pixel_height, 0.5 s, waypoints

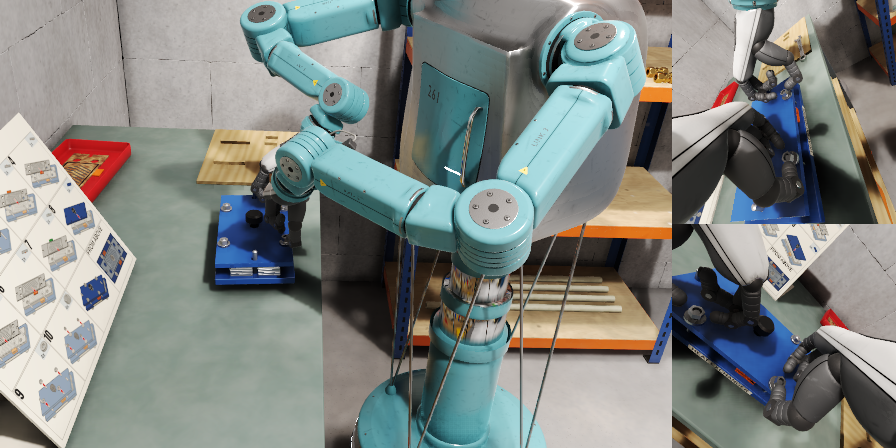R -71 571 1089, 0 100 1, -100 0 -9, 11, tips 18 28 106, 18 65 108, 7 44 73. L -58 571 965, 0 100 0, 47 0 -88, 12, tips 17 -28 106, 17 -66 108, 7 -44 73. Base. Camera 635, 2 49 87, 100 -5 0

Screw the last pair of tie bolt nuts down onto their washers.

R280204065500392499501t500500500i499501501m500500501 L284238065500432500499t500500501i500500500m500500501 B500500500
